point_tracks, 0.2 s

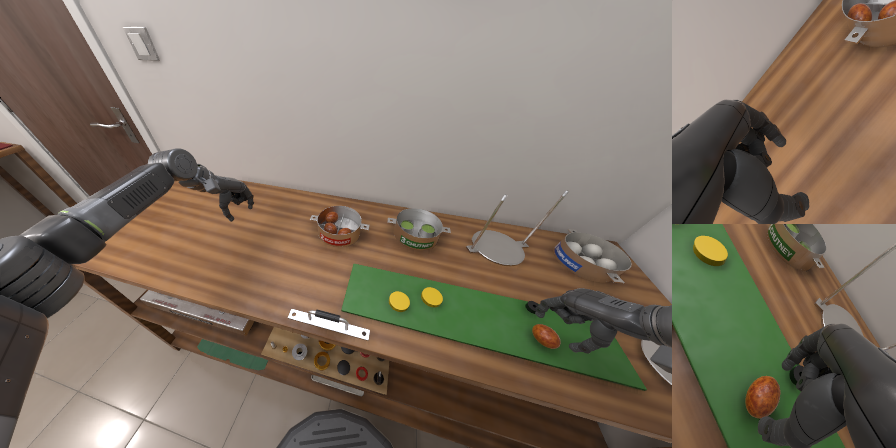R 464 218 467, -1 73 68, -33 -64 69, 36, tips 15 11 124, 15 82 126, 6 44 74, -9 40 66, -22 39 59. L -294 -39 693, -1 74 68, -57 55 -60, 35, tips 15 -12 124, 15 -81 125, 6 -43 74, -10 -40 66, -21 -39 60. Base. Head -6 39. Camera 541, 1 -73 -68
0: (604.8, 298.6, 0.386)
1: (571.5, 341.3, 0.448)
2: (544.1, 315.1, 0.487)
3: (0.015, 0.011, 0.124)
4: (0.015, 0.082, 0.126)
5: (0.006, 0.044, 0.074)
6: (-0.009, 0.040, 0.066)
7: (-0.022, 0.039, 0.059)
10: (227.5, 176.2, 0.611)
11: (232.2, 215.0, 0.676)
12: (247.1, 205.7, 0.710)
13: (0.015, -0.012, 0.124)
14: (0.015, -0.081, 0.125)
15: (0.006, -0.043, 0.074)
16: (-0.010, -0.040, 0.066)
17: (-0.021, -0.039, 0.060)
base: (0.000, 0.000, 0.000)
head: (-0.102, 0.683)

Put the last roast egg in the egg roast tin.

0: (594.4, 305.0, 0.400)
1: (565.1, 346.7, 0.460)
2: (536.8, 318.8, 0.502)
3: (0.015, 0.008, 0.124)
4: (0.015, 0.085, 0.126)
7: (-0.021, 0.040, 0.059)
10: (227.5, 176.2, 0.612)
11: (232.3, 215.0, 0.676)
12: (247.2, 205.7, 0.710)
14: (0.015, -0.082, 0.125)
15: (0.006, -0.044, 0.074)
head: (-0.103, 0.683)
